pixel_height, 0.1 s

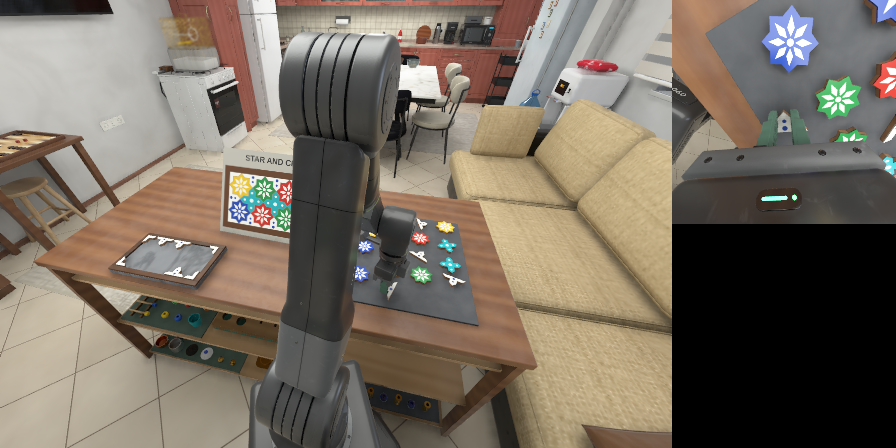R 139 595 439, 0 100 0, 52 1 85, 18. Base. Camera 633, 0 64 77, 100 0 0

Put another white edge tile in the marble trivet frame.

R380278065500506500491 B500500500
